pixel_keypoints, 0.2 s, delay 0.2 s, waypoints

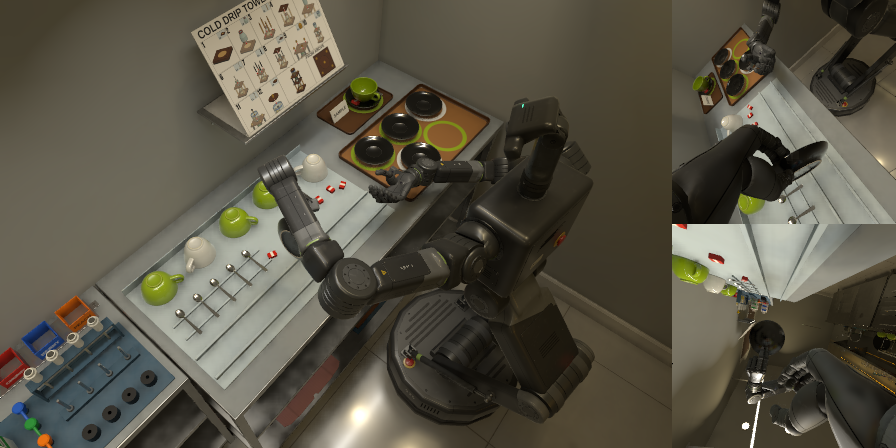R 117 -125 1395, -62 -28 -73, -33 94 -8, 31, tips 15 24 124, 21 70 125, 4 70 125, -12 71 121, -28 73 109. L -107 13 1243, -27 76 59, -60 34 -72, 0, tips 16 -41 123, 24 -56 124, 6 -56 124, -10 -43 56, -22 -42 51. Base. Camera 1284, 0 -58 -81

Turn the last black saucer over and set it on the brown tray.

R560457497541423497535447497t500500500i500500500m500500500r500500500l500499500 L491404504480462512484459507t500481491i498512495m500512494r500501500l501501501 B500500500
